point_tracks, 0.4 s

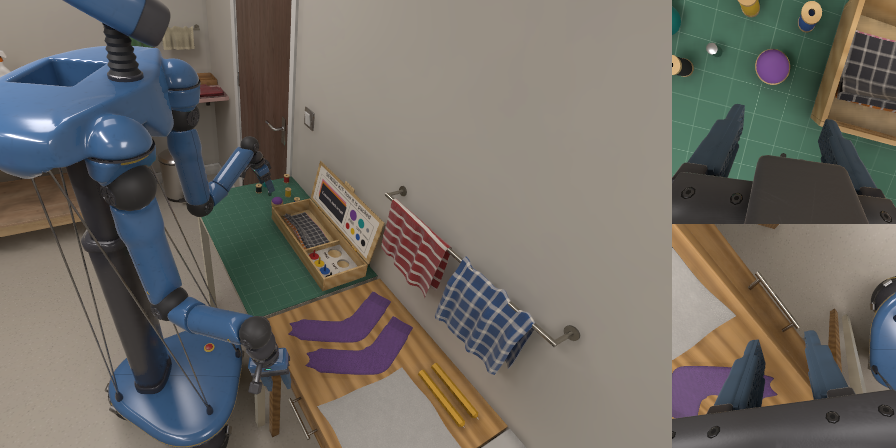R -154 430 1068, 16 78 60, -99 15 7, 40. L -311 -176 1779, 18 65 74, 57 54 -61, 75. Base. Camera 1108, 10 -79 -60
0: (266.2, 356.6, 0.995)
1: (288.9, 380.9, 1.066)
2: (267.1, 383.5, 1.070)
10: (257.1, 163.8, 1.690)
11: (270.9, 189.2, 1.750)
12: (261.0, 179.0, 1.808)
base: (0.000, 0.000, 0.000)

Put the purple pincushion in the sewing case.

0: (266.1, 360.6, 1.006)
1: (288.5, 384.4, 1.076)
2: (267.0, 387.0, 1.081)
10: (257.2, 164.0, 1.691)
11: (270.9, 189.4, 1.751)
12: (261.1, 179.3, 1.809)
